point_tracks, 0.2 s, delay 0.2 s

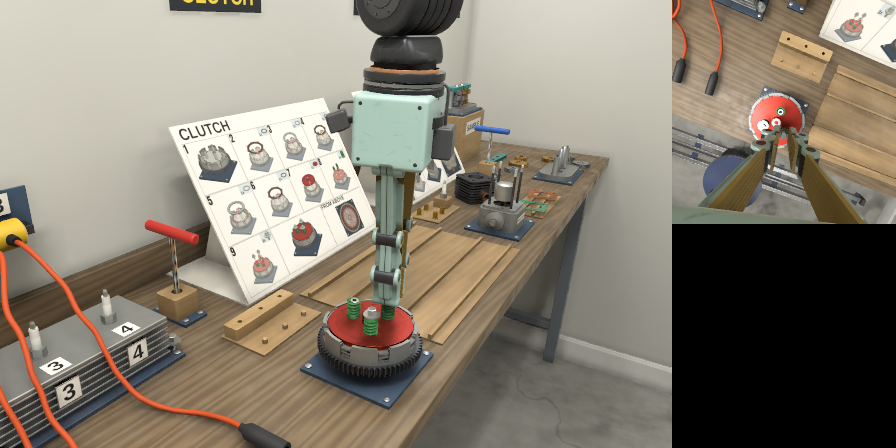R 68 75 678, -3 93 36, 33 -33 88, 16. Camera 1250, 2 -93 -36
0: (394.8, 192.1, 0.635)
1: (384.9, 288.2, 0.662)
2: (391.8, 276.1, 0.694)

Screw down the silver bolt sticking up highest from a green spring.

0: (394.6, 192.1, 0.635)
1: (394.1, 288.5, 0.662)
2: (383.0, 275.9, 0.694)
